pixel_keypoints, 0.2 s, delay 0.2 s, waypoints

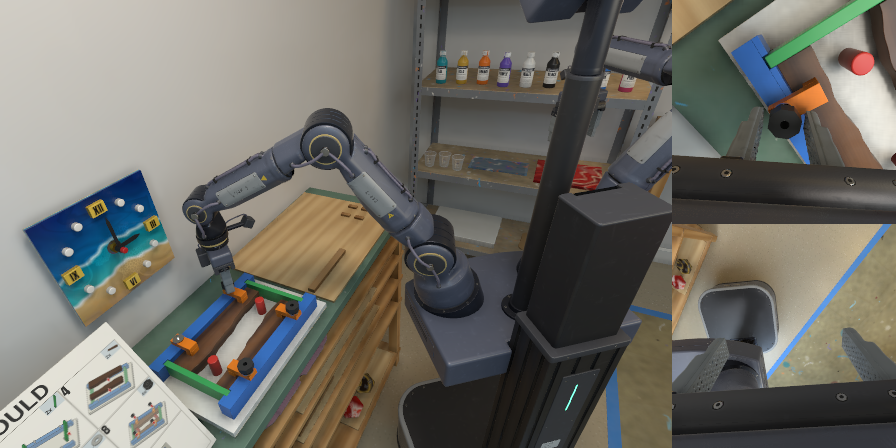R 660 -250 1096, 7 83 56, 98 -17 12, 110. L -268 143 965, 8 83 56, 46 47 -76, 39. Base. Camera 1591, -7 -83 -56

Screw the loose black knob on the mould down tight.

R745301500 L379527499402588514380583484 B500500500
